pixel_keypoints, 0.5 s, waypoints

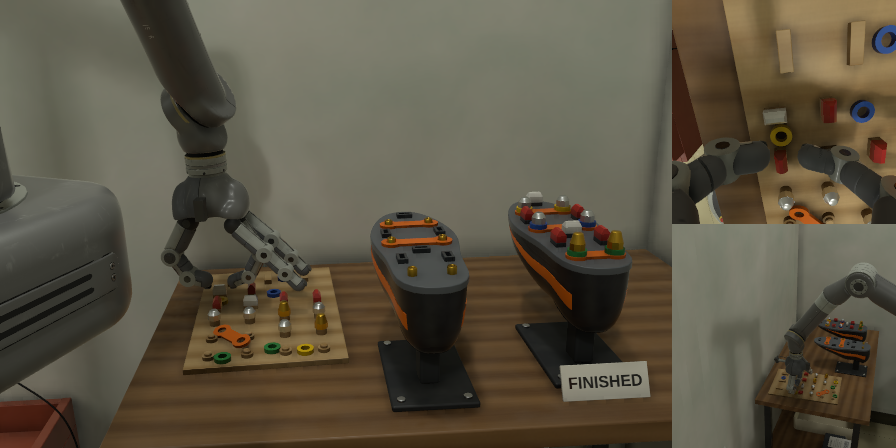R -176 93 1023, 6 95 29, 100 -4 -8, 22, tips 0 -24 158, 30 124 157, 0 22 161, -30 124 157. Base. Camera 427, -3 -95 -30

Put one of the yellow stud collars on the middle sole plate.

R377500507371611507400610507t500500500i500500500m500499500r500500500 B500500500
